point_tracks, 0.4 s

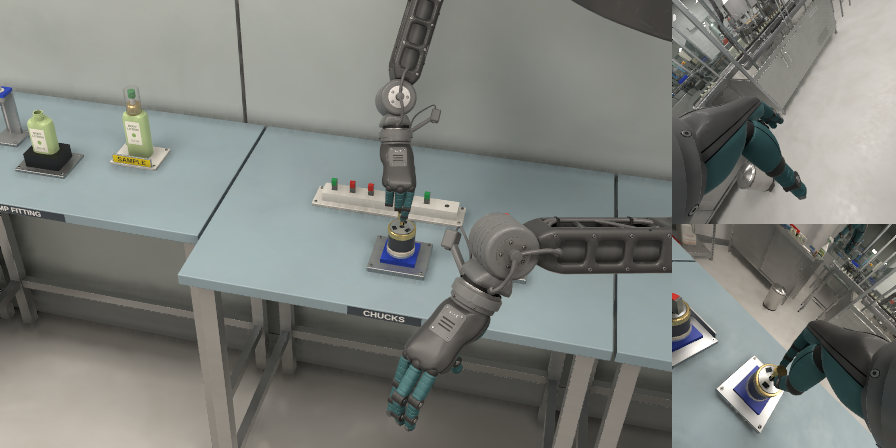R 133 -26 1737, 0 79 61, 1 61 -79, 7, tips 15 31 124, 15 62 125, 6 45 63, -10 43 55. L 120 217 1154, 0 79 61, 74 -41 53, 96, tips 15 12 123, 21 -106 124, 4 -106 125, -13 -107 122. Base. Camera 1171, 0 -79 -61
0: (404.5, 160.0, 1.663)
1: (401.3, 206.1, 1.747)
2: (402.2, 214.3, 1.726)
3: (0.015, 0.031, 0.124)
4: (0.015, 0.062, 0.125)
5: (0.006, 0.045, 0.063)
6: (-0.010, 0.043, 0.055)
10: (431.9, 321.6, 1.081)
11: (455.0, 365.1, 1.185)
12: (394.9, 409.9, 1.124)
13: (0.015, 0.012, 0.123)
14: (0.021, -0.106, 0.124)
15: (0.004, -0.106, 0.125)
16: (-0.013, -0.107, 0.122)
base: (0.000, 0.000, 0.000)

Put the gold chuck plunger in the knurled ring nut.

0: (405.4, 161.4, 1.668)
1: (401.1, 208.7, 1.749)
2: (401.8, 214.7, 1.733)
3: (0.016, 0.045, 0.120)
4: (0.017, 0.049, 0.121)
6: (-0.010, 0.043, 0.056)
10: (431.9, 321.7, 1.081)
11: (455.1, 365.2, 1.185)
12: (394.9, 409.9, 1.124)
